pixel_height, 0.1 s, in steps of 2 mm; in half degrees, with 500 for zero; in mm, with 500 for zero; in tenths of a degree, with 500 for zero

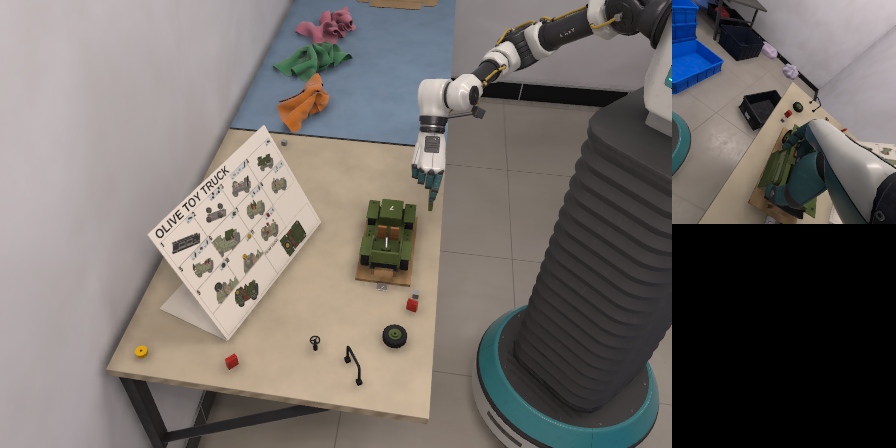R 225 948 1092, 0 100 0, -14 0 -99, 38, tips 15 10 124, 15 80 125, 6 45 63, -10 42 56, -22 41 51. Base. Camera 1877, -1 70 72, 100 1 0

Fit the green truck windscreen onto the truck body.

R429180478500515499485t500512499i500488498m500500500r500500500l500500501 B500500500
